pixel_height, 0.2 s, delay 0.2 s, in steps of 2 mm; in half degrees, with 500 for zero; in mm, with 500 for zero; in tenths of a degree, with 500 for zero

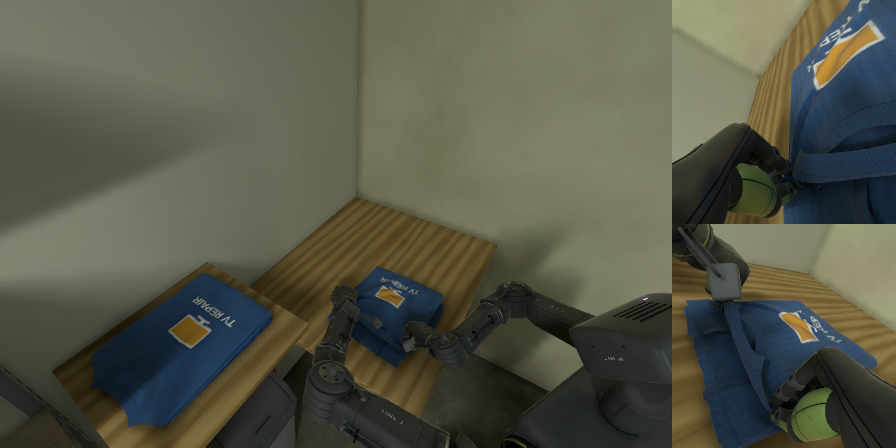R 193 913 572, -30 95 11, -3 -13 99, 0, tips 14 39 124, 21 52 126, 3 53 126, -13 51 122, -29 53 110. L 4 914 725, -25 92 29, -29 21 -93, 0, tips 15 -40 124, 21 -55 127, 3 -52 126, -13 -51 122, -29 -53 110. Base. Camera 1745, -1 60 80, 100 2 0

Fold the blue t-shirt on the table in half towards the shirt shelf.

R404348416496494495533t501485500i499518499m502516499r501518499l501519499 L342309415493491498534t500517499i500484498m500481499r500481500l501480499 B500500500
